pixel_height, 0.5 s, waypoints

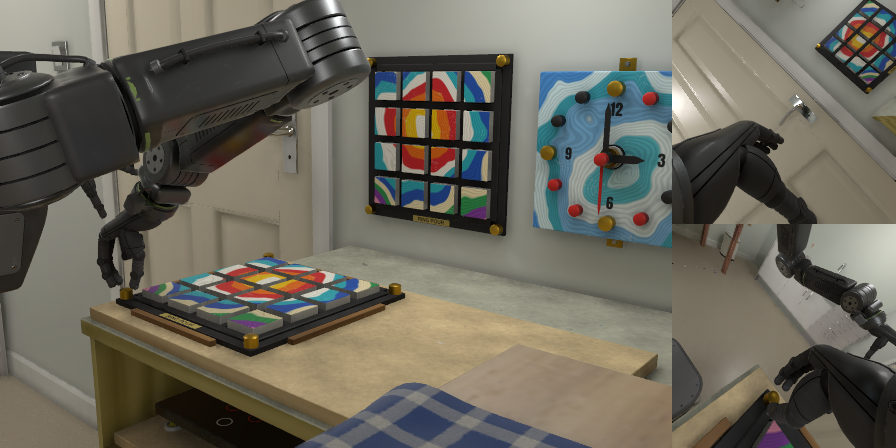R -306 289 986, -1 100 1, -88 -1 47, 22, tips 13 21 104, 20 55 106, 6 56 105, -9 35 47, -18 35 43. L -404 215 1305, 48 71 52, -48 71 -52, 81, tips 13 10 103, 18 -89 104, 3 -90 105, -11 -90 102, -24 -88 86. Base. Camera 344, 0 21 98, 100 1 0

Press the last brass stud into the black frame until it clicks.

R116281049504500508499t500501500i500501499m500501500r500499506l500498505 L117191129500500500500
